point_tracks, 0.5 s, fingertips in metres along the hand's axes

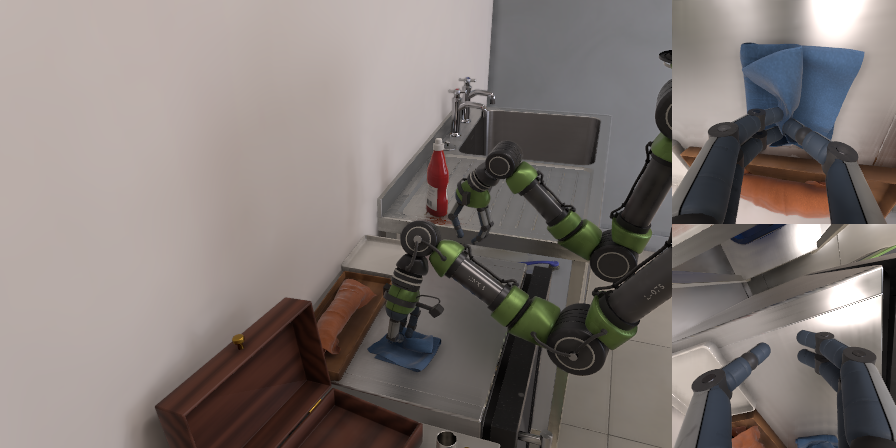R 348 29 1611, 1 90 44, 79 26 -56, 28, tips 0 -24 146, 12 22 146, -12 22 146. L 140 237 1318, 5 75 66, -54 57 -62, 0, tips 0 7 145, 12 -9 146, -12 -7 146. Base. Camera 856, -5 -89 -46
0: (472.0, 191.7, 1.559)
1: (459.5, 231.4, 1.625)
2: (476.3, 236.4, 1.598)
3 thumb: (0.000, -0.024, 0.146)
4 index: (0.012, 0.022, 0.146)
5 middle: (-0.012, 0.022, 0.146)
10: (401.8, 295.8, 1.239)
11: (398.1, 336.7, 1.312)
12: (402.6, 330.3, 1.325)
13 thumb: (0.000, 0.007, 0.145)
14 index: (0.012, -0.009, 0.146)
15 middle: (-0.012, -0.007, 0.146)
base: (0.000, 0.000, 0.000)

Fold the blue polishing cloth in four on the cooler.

0: (472.0, 191.7, 1.559)
1: (459.5, 231.4, 1.625)
2: (476.3, 236.5, 1.598)
3 thumb: (0.000, -0.023, 0.146)
5 middle: (-0.012, 0.023, 0.147)
10: (399.7, 301.0, 1.239)
11: (397.1, 341.2, 1.313)
12: (401.6, 334.7, 1.325)
13 thumb: (0.000, 0.013, 0.144)
14 index: (0.012, -0.016, 0.146)
15 middle: (-0.012, -0.015, 0.146)
